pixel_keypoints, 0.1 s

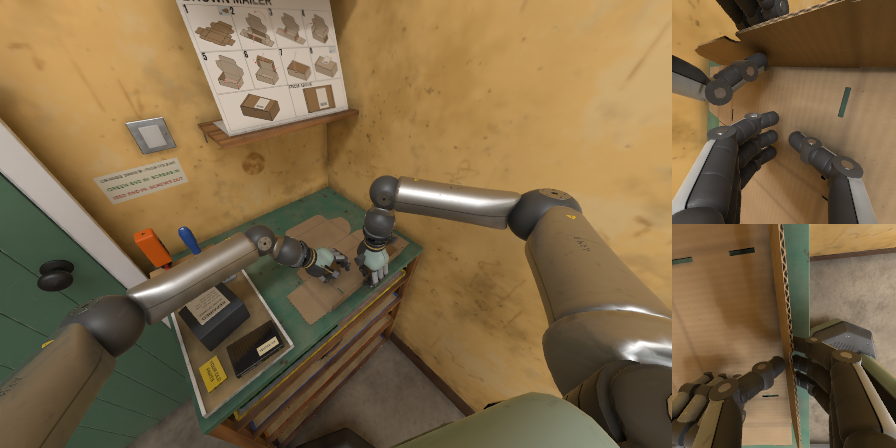R 99 162 708, -3 73 68, 65 54 -54, 4, tips 0 -8 141, 23 13 145, 0 14 144, -23 15 144. L 10 149 744, 58 35 74, -51 86 -1, 11, tips 0 15 143, 23 -15 147, 0 -15 146, -23 -15 147. Base. Head -16 41. Camera 1467, 0 -75 -66

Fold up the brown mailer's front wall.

R536538501526569505534580498t500497504i500503502m500500502r500500502 L479558509497582507505559509t500528505i500500500m500499500r500500500 B500500500
